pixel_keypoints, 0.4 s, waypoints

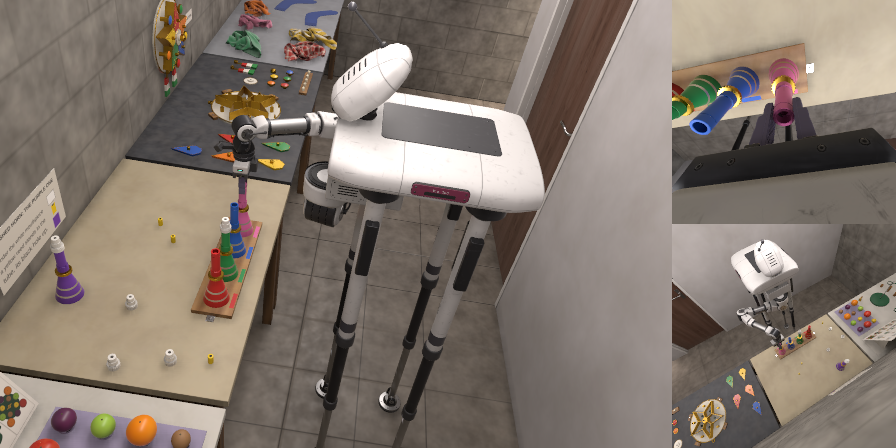R -308 -121 1820, -12 76 63, 6 -63 77, 25. Base. Camera 1301, 12 -76 -63

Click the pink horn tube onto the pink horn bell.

R407405505405454507408445503 B500500500
